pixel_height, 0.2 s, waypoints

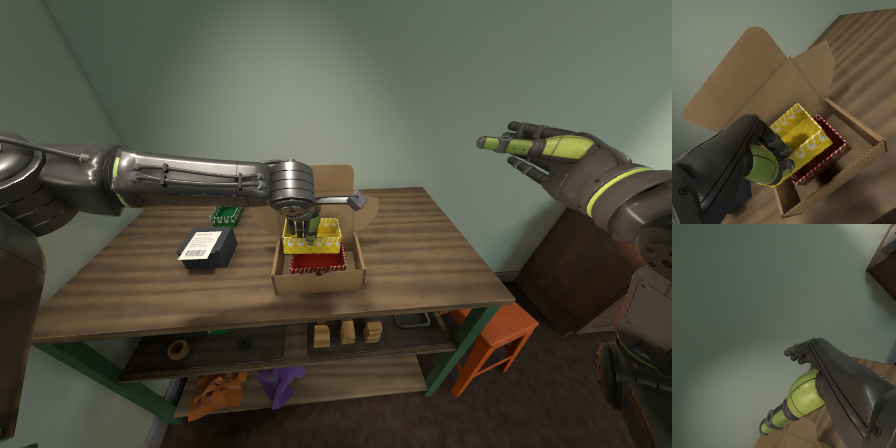R 244 97 339, -66 -4 75, 75 4 66, 96, tips 15 -12 123, 21 106 124, 4 106 125, -13 107 122, -28 104 102. L -60 351 408, -6 100 4, -3 4 -100, 0, tips 15 -37 124, 21 -51 126, 4 -50 123, -13 -48 122, -28 -49 109. Base. Head 0 37. Camera 511, 0 61 80, 100 0 0

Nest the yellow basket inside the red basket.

R501135414500500500500 L311239144490501505500t500487496i499507497m500501499r501502499l500500500 B500500500
